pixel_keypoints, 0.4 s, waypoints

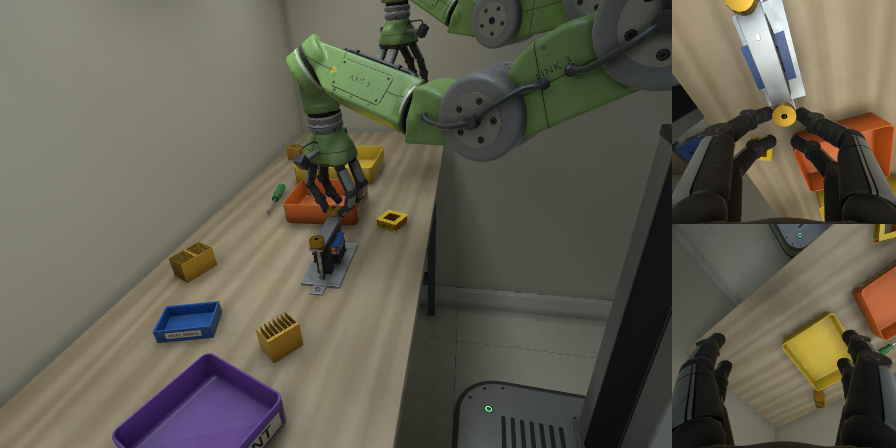R 161 -352 1019, 11 87 48, -77 38 -51, 126, tips 18 -74 147, 18 74 147, -18 74 147, -18 -74 147. L 6 -40 773, 15 83 53, -81 -21 55, 23, tips 19 19 147, 18 -20 147, -18 -16 146, -18 16 146. Base. Camera 435, -11 -87 -49

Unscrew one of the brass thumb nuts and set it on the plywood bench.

R560215501m500500500 L490380502493468492504468516t500482493i500526489m500523490r500477490 B500500500
